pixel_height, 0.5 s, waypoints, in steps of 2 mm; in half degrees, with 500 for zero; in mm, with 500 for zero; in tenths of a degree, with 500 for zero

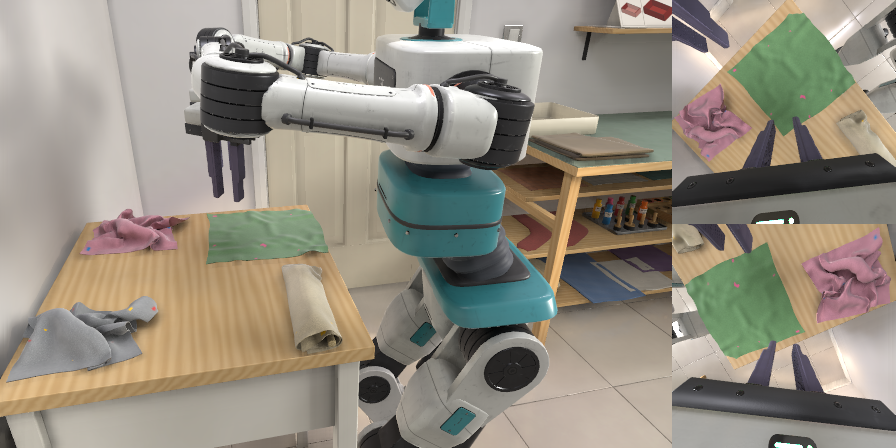R -250 339 1082, 1 100 -6, -94 4 34, 30. L -208 340 899, -3 99 13, 94 8 -32, 33. Base. Camera 1270, 0 41 91, 100 0 0

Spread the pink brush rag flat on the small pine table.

R179198426506457503499 L177228420504443492493 B500500500
